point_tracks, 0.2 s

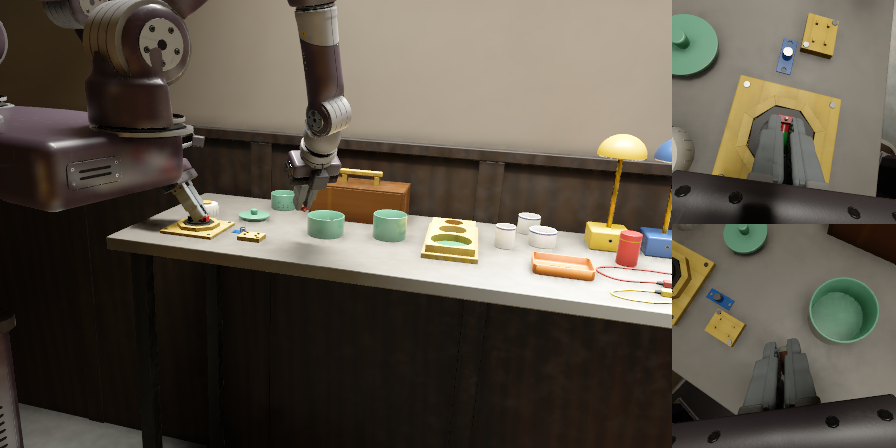R -69 -46 1175, -25 66 71, 91 -9 41, 9. L -300 -23 1259, 53 84 12, -20 27 -94, 9. Base. Camera 379, 4 -96 -28
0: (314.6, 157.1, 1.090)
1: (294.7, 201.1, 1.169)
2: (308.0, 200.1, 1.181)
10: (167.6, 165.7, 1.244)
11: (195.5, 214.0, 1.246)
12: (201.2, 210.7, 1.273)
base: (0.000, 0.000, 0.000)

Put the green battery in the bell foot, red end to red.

0: (314.7, 157.0, 1.090)
1: (296.7, 200.9, 1.171)
2: (306.0, 200.1, 1.179)
10: (167.7, 165.8, 1.244)
11: (194.2, 214.9, 1.240)
12: (202.1, 210.4, 1.278)
